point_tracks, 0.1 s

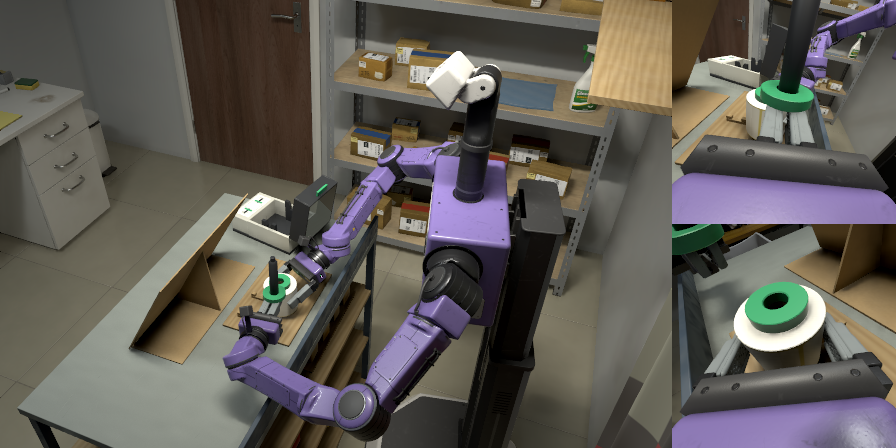R -148 189 1650, -72 65 -27, -65 -47 60, 90. L -155 193 1528, 27 -58 77, 96 16 -21, 11. Base. Camera 1222, 0 -79 -61
0: (312.7, 263.1, 1.682)
1: (292.9, 303.2, 1.617)
2: (269.2, 281.7, 1.683)
10: (256.3, 333.6, 1.436)
11: (279.5, 300.4, 1.524)
12: (268.1, 298.1, 1.531)
base: (0.000, 0.000, 0.000)

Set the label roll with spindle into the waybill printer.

0: (314.0, 250.5, 1.669)
1: (292.2, 288.9, 1.607)
2: (271.0, 269.6, 1.668)
10: (256.5, 333.4, 1.435)
11: (277.7, 299.9, 1.525)
12: (270.3, 298.3, 1.529)
